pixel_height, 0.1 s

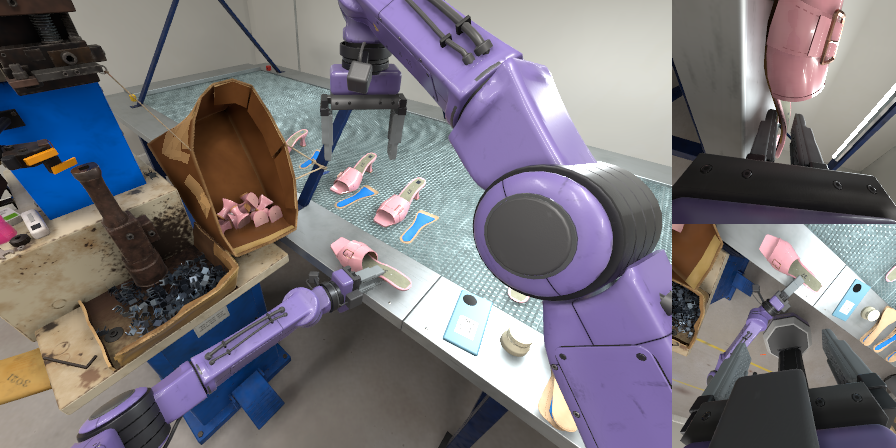R 40 221 451, 0 100 0, 100 0 3, 94. L 101 581 488, 83 13 54, 7 -99 12, 21. Camera 617, 0 64 76, 100 0 0

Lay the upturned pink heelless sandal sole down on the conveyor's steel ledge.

R359149395 L370279040504501507540
